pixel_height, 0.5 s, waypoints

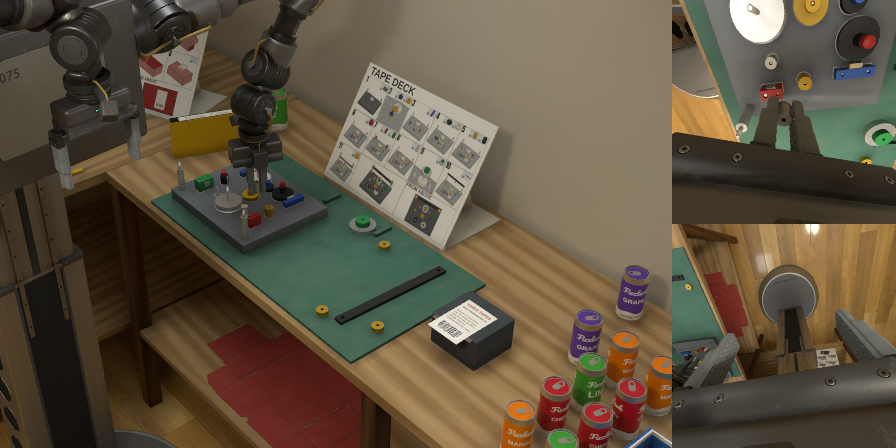R -361 801 1311, 0 100 0, -72 0 -70, 110. L -178 1207 1880, -1 100 0, 95 1 33, 14. Base. Camera 1335, 0 57 82, 100 0 0

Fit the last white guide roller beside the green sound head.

R100164534 L218173103500500499486 B500500500
